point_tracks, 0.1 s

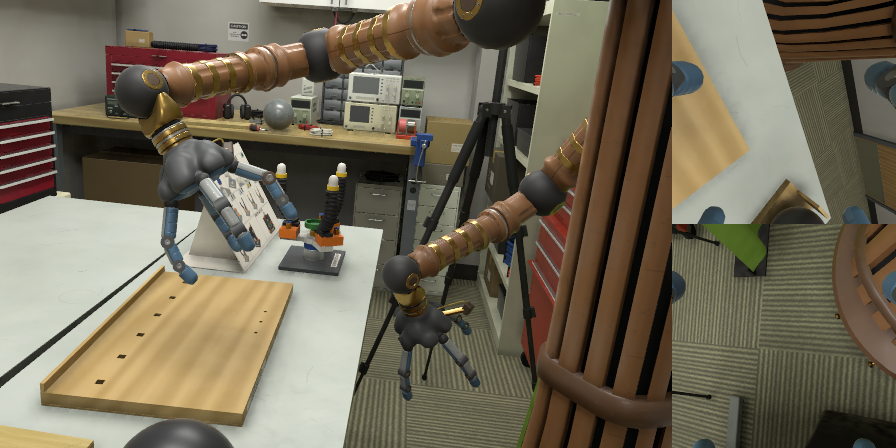R 240 322 1426, 36 76 53, -70 60 -38, 195, tips 0 -110 179, 109 0 179, 0 109 179, -109 0 179. L -156 29 978, 53 84 9, 81 -54 22, 168, tips 0 94 179, 94 0 179, 0 -94 179, -93 0 179. Base. Camera 1311, 7 -96 -28
0: (422.0, 325.4, 1.362)
1: (464.7, 329.0, 1.467)
2: (406.7, 392.0, 1.384)
3: (0.000, -0.110, 0.179)
4: (0.109, 0.000, 0.179)
5: (0.000, 0.109, 0.179)
6: (-0.109, 0.000, 0.179)
10: (197.7, 177.8, 0.967)
11: (287.0, 209.7, 0.999)
12: (188.2, 273.0, 0.957)
13: (0.000, 0.094, 0.179)
14: (0.094, 0.000, 0.179)
15: (0.000, -0.094, 0.179)
16: (-0.093, 0.000, 0.179)
base: (0.000, 0.000, 0.000)

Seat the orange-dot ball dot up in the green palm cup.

0: (421.9, 325.5, 1.361)
1: (464.6, 329.0, 1.467)
2: (406.7, 392.1, 1.384)
10: (174.2, 197.0, 0.909)
11: (271.1, 226.4, 0.940)
12: (167.7, 299.1, 0.892)
16: (-0.094, 0.000, 0.179)
base: (0.000, 0.000, 0.001)
